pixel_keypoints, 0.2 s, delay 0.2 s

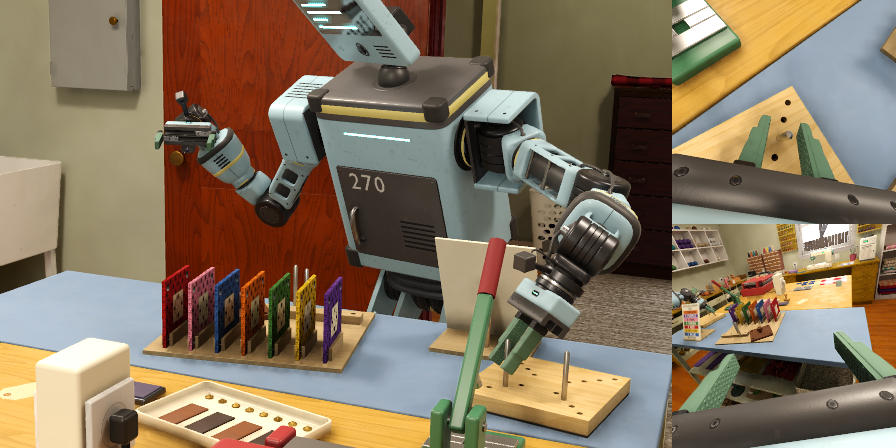R -360 -187 2276, 3 36 -93, -100 -3 -4, 110. L 249 201 1428, -59 81 1, -26 -20 94, 32. Base. Camera 548, 2 -98 -20

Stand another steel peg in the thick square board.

R353360500 L714603501659692500674709500 B500500500
